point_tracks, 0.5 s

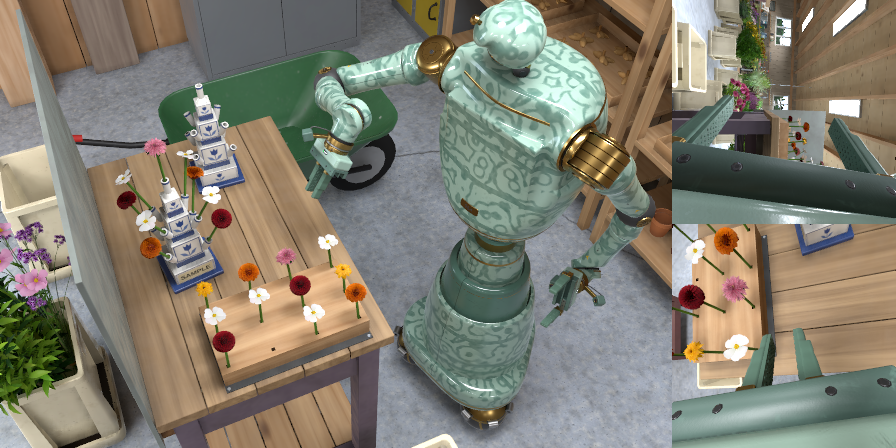R -55 -84 1726, -45 80 39, -48 -59 65, 23. L 568 219 1849, -67 44 -60, 1 -80 -60, 110. Base. Camera 2330, -3 -66 -75
0: (334.4, 148.2, 1.679)
1: (316.7, 194.0, 1.712)
2: (308.8, 184.5, 1.740)
10: (570.4, 283.4, 1.920)
11: (554.1, 287.6, 1.809)
12: (544.4, 323.1, 1.888)
base: (0.000, 0.000, 0.000)

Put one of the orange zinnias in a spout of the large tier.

0: (370.3, 184.2, 1.650)
1: (350.4, 230.7, 1.672)
2: (341.2, 221.1, 1.700)
10: (570.4, 283.4, 1.920)
11: (554.1, 287.5, 1.809)
12: (544.4, 323.1, 1.888)
